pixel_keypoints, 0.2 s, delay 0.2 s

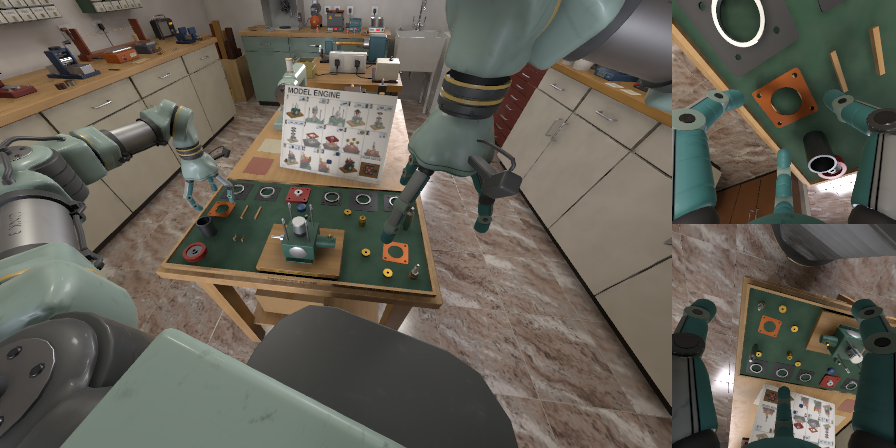R 137 -22 347, 0 68 73, -93 -27 25, 142, tips 0 -82 147, 71 41 147, -71 41 147. L -383 -84 709, 0 68 73, 99 9 -8, 91, tips 0 54 146, 46 -27 147, -46 -27 147. Base. Head 22 47. Camera 533, 0 -68 -74

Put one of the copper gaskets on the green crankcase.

R617366500 L365420525400468522364464522t500500500i500500500m500500500 B500500500
